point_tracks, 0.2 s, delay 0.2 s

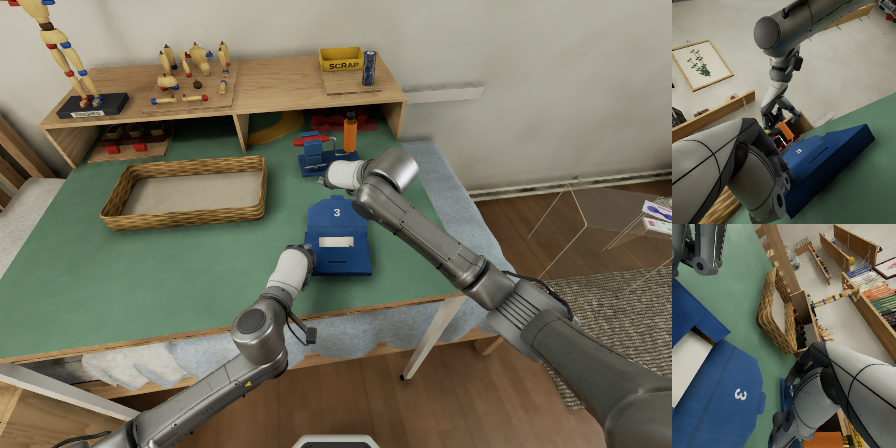R 17 -88 792, 7 15 99, -94 -32 11, 24, tips 15 23 122, 17 79 123, 7 47 80, -11 43 71. L -57 89 719, 20 0 98, -21 98 4, 0, tips 22 -48 87, 20 -46 132, 6 -47 80, -11 -43 72. Base. Head 0 49. Camera 641, 0 -66 -75
0: (339.2, 175.7, 0.673)
1: (349.6, 192.1, 0.789)
2: (333.6, 186.9, 0.794)
3: (0.015, 0.023, 0.122)
4: (0.017, 0.079, 0.123)
5: (0.007, 0.047, 0.080)
6: (-0.011, 0.043, 0.071)
10: (294.7, 267.8, 0.601)
11: (310.3, 264.7, 0.719)
12: (312.0, 256.5, 0.718)
13: (0.022, -0.048, 0.087)
14: (0.020, -0.046, 0.132)
15: (0.006, -0.047, 0.080)
16: (-0.011, -0.043, 0.072)
base: (0.000, 0.000, 0.000)
head: (0.000, 0.852)

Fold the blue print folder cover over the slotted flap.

0: (342.5, 164.6, 0.686)
1: (352.1, 193.3, 0.792)
2: (337.2, 186.3, 0.803)
3: (0.015, 0.022, 0.122)
5: (0.007, 0.047, 0.079)
10: (295.3, 269.1, 0.605)
11: (310.4, 266.0, 0.723)
12: (312.2, 257.8, 0.723)
13: (0.023, -0.048, 0.087)
14: (0.021, -0.038, 0.128)
